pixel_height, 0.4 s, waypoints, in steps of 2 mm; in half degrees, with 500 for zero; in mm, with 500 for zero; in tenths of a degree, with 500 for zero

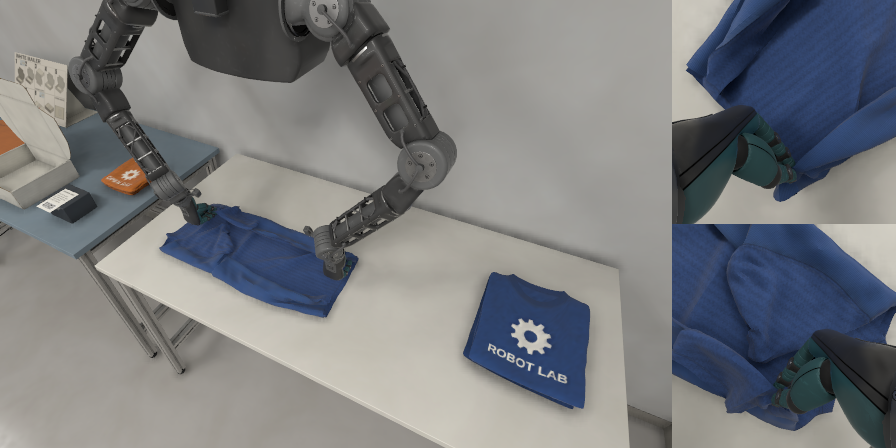R -444 881 999, 41 51 76, -23 86 -45, 0, tips 16 39 125, 22 53 126, 3 47 125, -13 46 122. L 17 888 777, 41 51 76, 25 -86 45, 0, tips 16 -39 125, 21 -53 126, 7 -50 125, -12 -47 122. Base. Camera 1745, 0 69 73, 100 0 0

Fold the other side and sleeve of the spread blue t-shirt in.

R212211431501500500501t503539479i498476488m502489493r500500500 L341259428501500499500t504460477i498522488m498511494r500500500
